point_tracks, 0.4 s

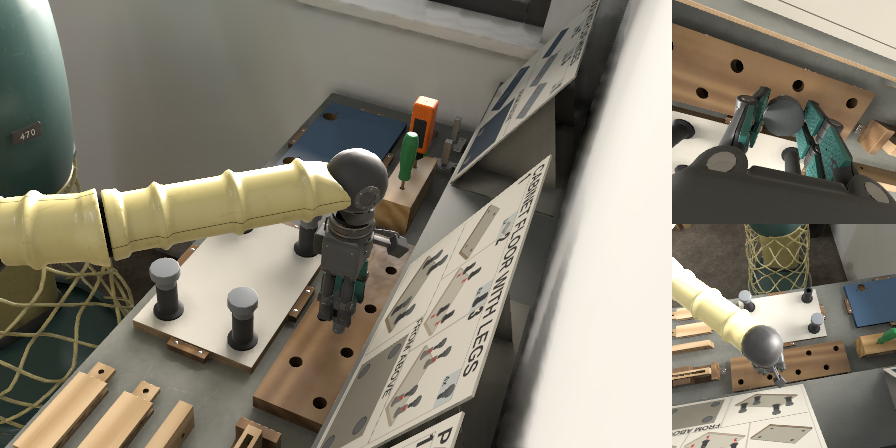R 9 120 1085, -8 77 63, -37 57 -74, 45. Camera 894, 9 -77 -63
0: (347.7, 241.7, 1.009)
1: (348.4, 286.7, 1.109)
2: (333.1, 313.9, 1.061)

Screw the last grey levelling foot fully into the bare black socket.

0: (318.4, 193.8, 1.054)
1: (316.8, 241.9, 1.152)
2: (310.3, 264.1, 1.109)
